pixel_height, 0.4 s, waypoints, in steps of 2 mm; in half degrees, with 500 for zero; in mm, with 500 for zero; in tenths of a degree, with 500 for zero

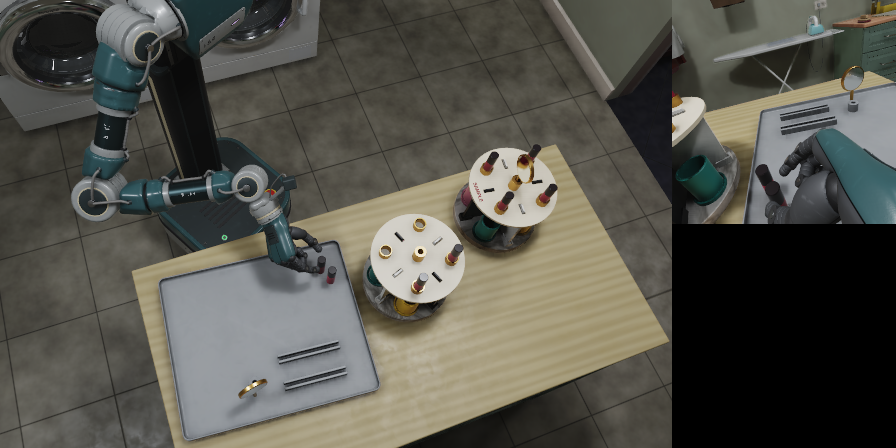R 41 1275 498, 74 67 -8, -10 -1 -100, 18, tips 15 23 124, 15 71 126, 6 43 74, -10 40 66, -21 39 60. Base. Camera 2175, 6 91 42, 100 -7 0

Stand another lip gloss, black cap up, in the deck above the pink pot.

R318261440500501500494t500504500i500494499m500500500r500500500l500501499 B500501500
